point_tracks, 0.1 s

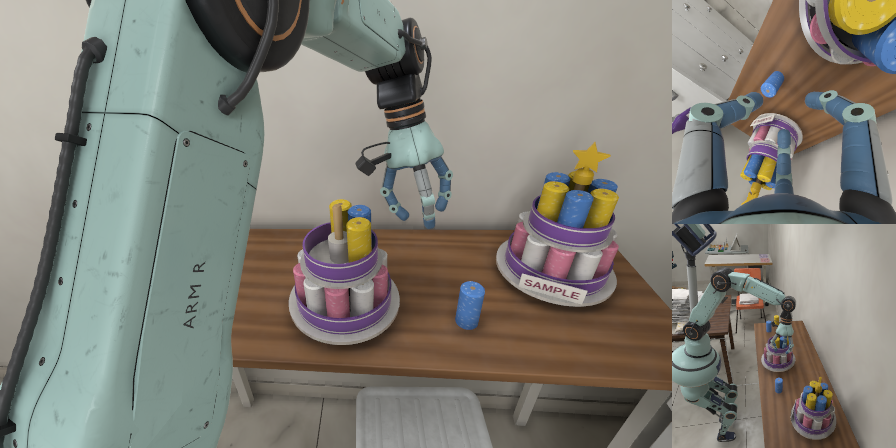R 148 -21 607, 27 88 38, 1 -40 92, 55, tips 0 -35 147, 31 18 146, -31 18 147. Base. Camera 559, -7 -83 -55
0: (409.5, 141.5, 0.561)
1: (428.2, 219.3, 0.572)
2: (418.5, 202.9, 0.641)
3: (0.000, -0.035, 0.147)
4: (0.031, 0.018, 0.146)
5: (-0.031, 0.018, 0.147)
base: (0.000, 0.000, 0.000)

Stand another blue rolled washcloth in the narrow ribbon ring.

0: (437.3, 159.2, 0.554)
1: (459.9, 236.3, 0.567)
2: (441.6, 217.9, 0.637)
3: (0.000, -0.036, 0.147)
5: (-0.032, 0.019, 0.147)
